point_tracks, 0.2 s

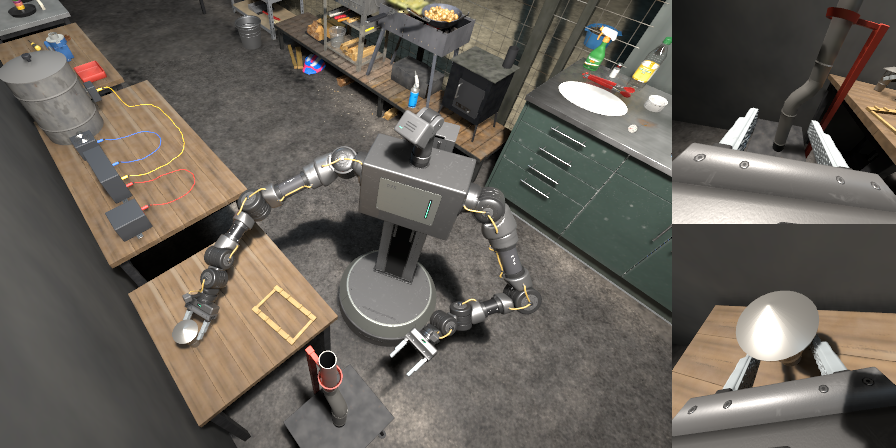R -520 387 1320, -40 92 3, -87 -39 29, 66. L 225 481 1259, -76 62 -20, -63 -62 46, 70. Base. Camera 2109, 0 -60 -80
0: (204.0, 299.9, 1.316)
1: (200.4, 335.9, 1.307)
2: (182.3, 324.6, 1.333)
10: (425.0, 338.8, 1.283)
11: (391.1, 352.3, 1.280)
12: (409.8, 373.2, 1.238)
base: (0.000, 0.000, 0.000)

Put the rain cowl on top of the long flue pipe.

0: (202.3, 304.4, 1.316)
1: (198.5, 340.4, 1.308)
2: (180.5, 328.9, 1.333)
10: (425.1, 338.8, 1.283)
11: (391.2, 352.3, 1.280)
12: (409.9, 373.2, 1.238)
base: (0.000, 0.000, -0.001)
